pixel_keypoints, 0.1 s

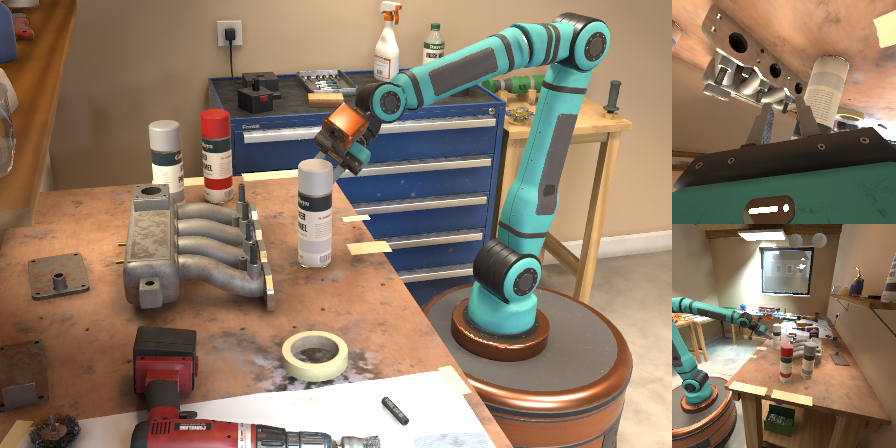R -46 -80 1551, -62 76 -19, 79 60 -14, 31. Base. Camera 1614, 2 -90 -44

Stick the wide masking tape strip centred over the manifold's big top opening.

R541384498492435502510461508 B500500500
